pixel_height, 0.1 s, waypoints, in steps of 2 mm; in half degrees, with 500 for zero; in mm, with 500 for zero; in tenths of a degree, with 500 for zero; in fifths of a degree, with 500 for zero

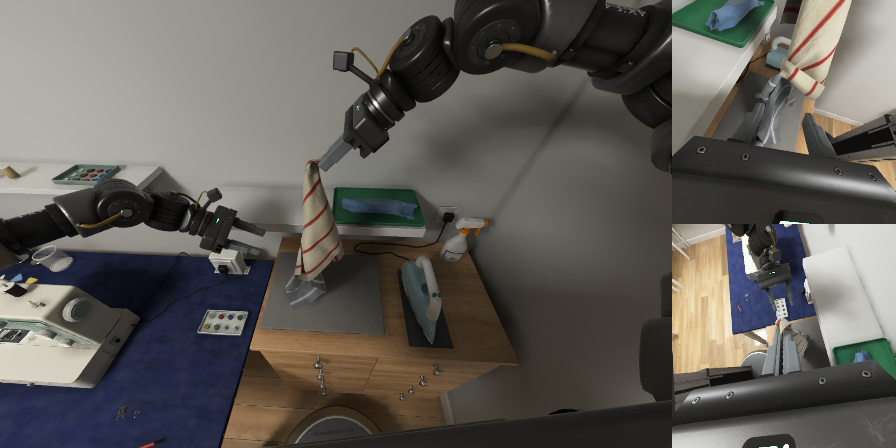R -19 216 379, -67 74 4, 6 0 100, 2. L -205 450 384, 83 55 4, 6 0 -100, 54. Base. Head -5 45. Camera 1646, 0 71 71, 100 0 0

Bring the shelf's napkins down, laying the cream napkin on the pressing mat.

R325162715500500500501 L252239600500511498500 B500500500 E502500
